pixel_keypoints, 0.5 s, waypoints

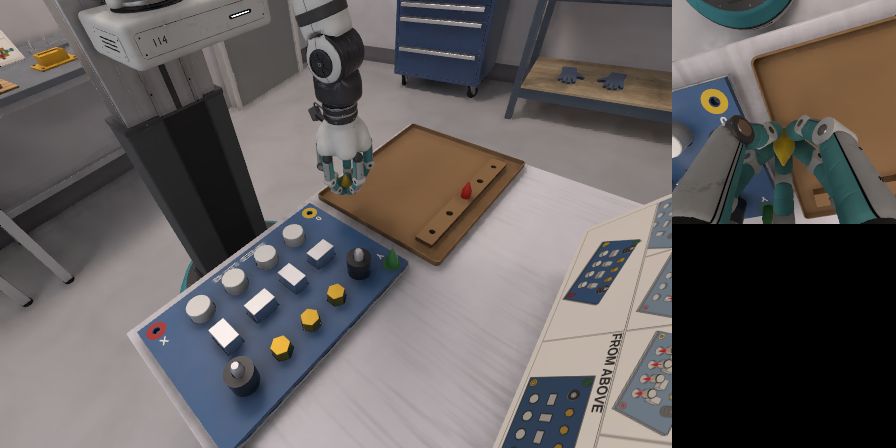R 22 -81 696, 9 70 71, 93 20 -32, 14, tips 0 -16 147, 16 -5 147, 9 12 146, -8 11 147, -14 -4 146. Camera 513, -8 -70 -71

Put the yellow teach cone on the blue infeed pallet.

R462386497467460494476463500t500512494i483504490m493487491r509487491l515504491
